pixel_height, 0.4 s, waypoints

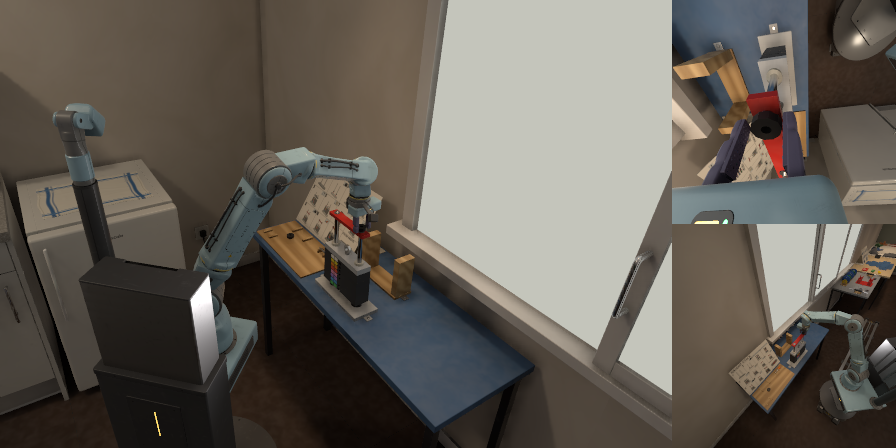R 92 778 1309, 0 100 -1, -79 -1 -61, 40. Base. Camera 1108, 2 50 86, 100 -3 0

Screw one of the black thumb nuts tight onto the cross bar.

R361229331501407501500 B500500500
